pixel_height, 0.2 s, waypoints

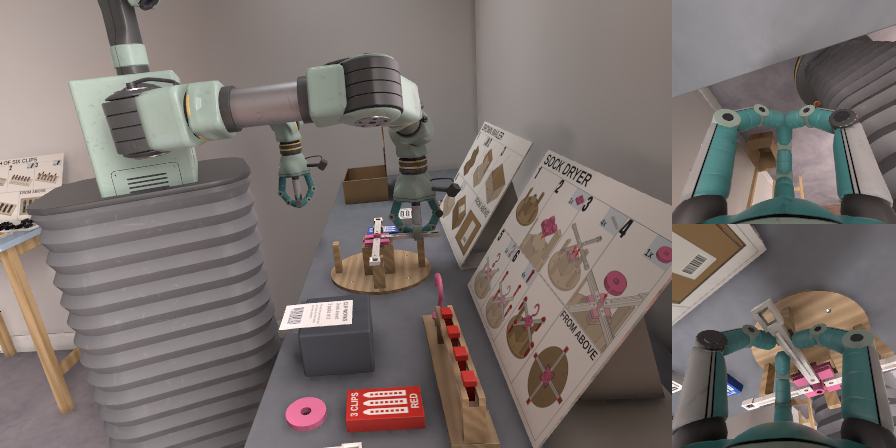R 139 355 936, -2 100 2, -92 -1 -40, 19, tips 0 -18 132, 17 9 132, -14 6 131. L -142 323 1195, 0 100 0, 13 0 -99, 0, tips 0 8 133, 7 -4 134, -7 -3 134. Base. Camera 431, -4 31 95, 99 12 0

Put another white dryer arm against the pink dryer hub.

R416236075500500500508t500495500i504502500m496503500 L299205108500500500501t500497498i495503497m505502497 B500500500
